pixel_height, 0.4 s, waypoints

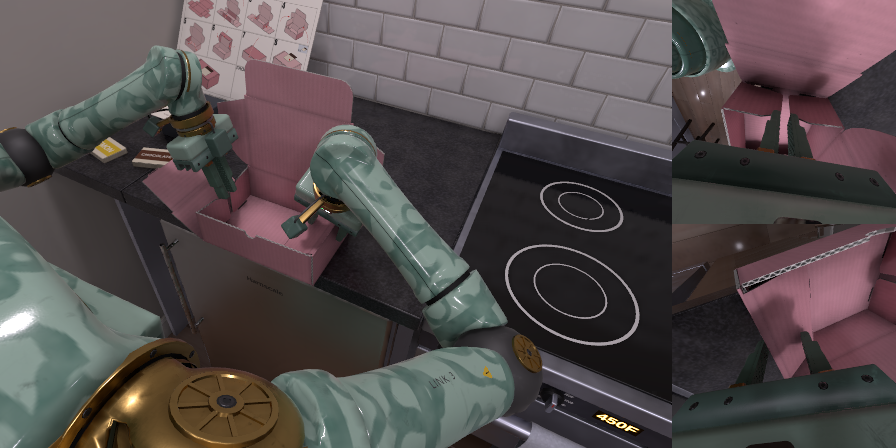R 0 487 515, -10 91 40, -86 -28 43, 46. L -186 475 592, 25 96 -9, 45 -4 89, 12. Base. Camera 548, 2 68 73, 100 -3 0

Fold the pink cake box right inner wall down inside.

R334231034506502437489 L225190067499500501501 B500500500
